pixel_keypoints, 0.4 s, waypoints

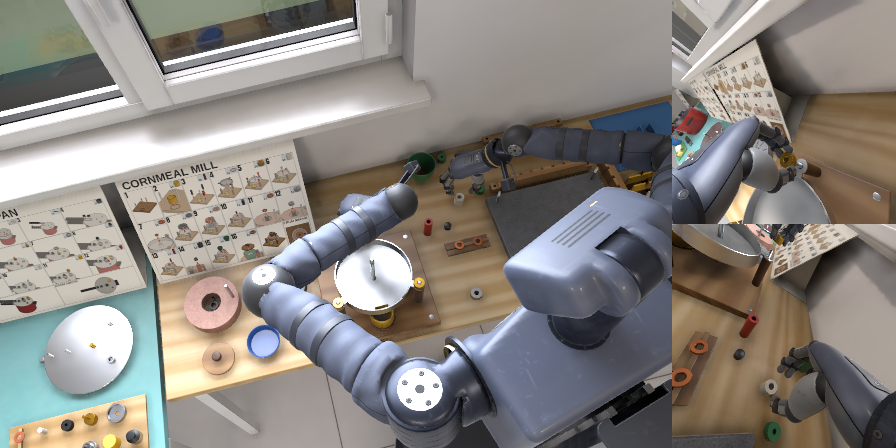R 320 -88 1440, 9 47 88, -99 -7 14, 35, tips 15 22 124, 24 72 125, 6 72 125, -10 40 66, -21 39 60. L 58 -3 1308, 9 48 88, 87 39 -30, 18, tips 15 -31 124, 24 -63 126, 6 -63 125, -10 -43 56, -22 -42 51. Base. Camera 1307, -9 -47 -88

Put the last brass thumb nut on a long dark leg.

R629408500637448499612446500t500500500i500500500m500500500r500500500l500500500 L521460506528503508520497504t501493498i499505498m500503499r500500501l501501501
